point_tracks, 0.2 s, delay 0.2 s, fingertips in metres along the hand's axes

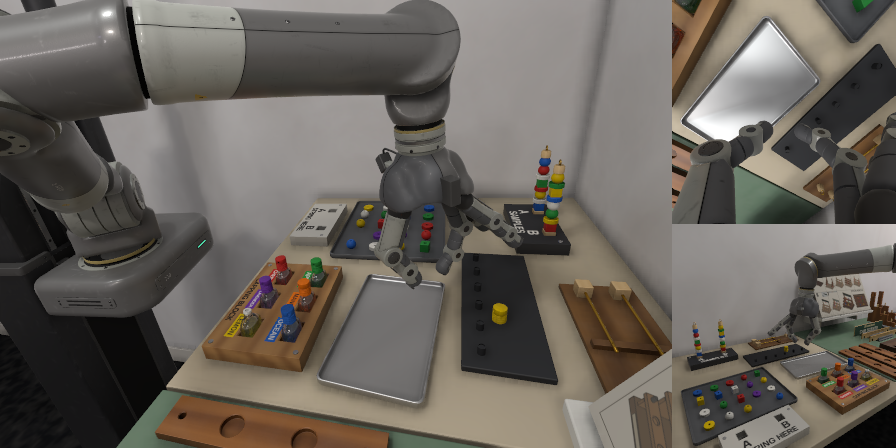R 132 61 515, 17 88 45, 91 -31 26, 27, tips 0 -26 176, 30 125 157, 0 24 178, -30 125 157. Base. Camera 391, -11 -90 -43
0: (422.3, 188.6, 0.461)
1: (413.4, 271.4, 0.509)
2: (441.4, 260.0, 0.522)
3 thumb: (0.000, -0.026, 0.176)
4 index: (0.030, 0.125, 0.157)
5 middle: (0.000, 0.024, 0.178)
6 ring: (-0.030, 0.125, 0.157)
base: (0.000, 0.000, 0.000)

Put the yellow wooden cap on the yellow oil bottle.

0: (478.9, 188.3, 0.442)
1: (470.6, 277.0, 0.483)
2: (479.7, 257.9, 0.516)
3 thumb: (0.000, -0.027, 0.176)
4 index: (0.030, 0.125, 0.156)
5 middle: (0.000, 0.024, 0.177)
